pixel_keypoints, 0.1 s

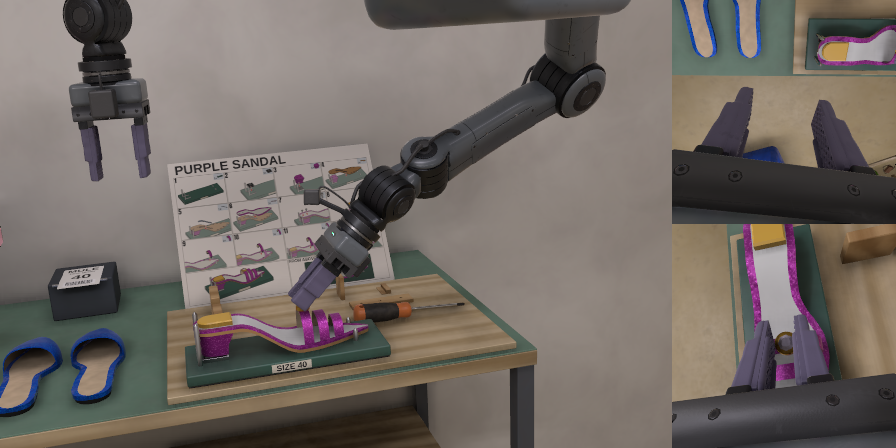R -54 113 1145, -64 77 5, -21 -23 95, 20. L -304 -76 1037, 7 96 26, 100 -7 2, 56. Base. Camera 504, -7 -96 -25

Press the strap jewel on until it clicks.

R513519500467612502462602498 L273289500312415500258421500
